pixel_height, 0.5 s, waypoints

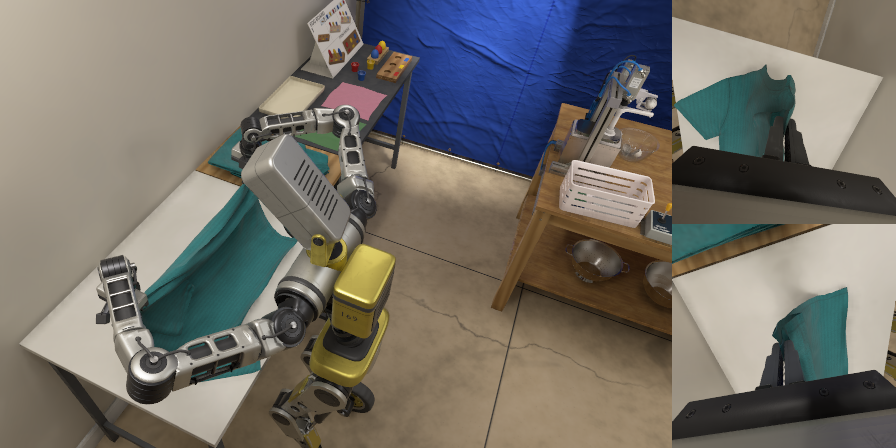R -246 1119 1250, -13 99 5, 90 14 -40, 4. L -491 1119 706, -13 99 6, -90 -14 41, 5. Base. Camera 1385, 3 73 68, 100 -4 0

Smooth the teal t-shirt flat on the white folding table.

R239182229503500506496 L119318228502500505495 B500500500
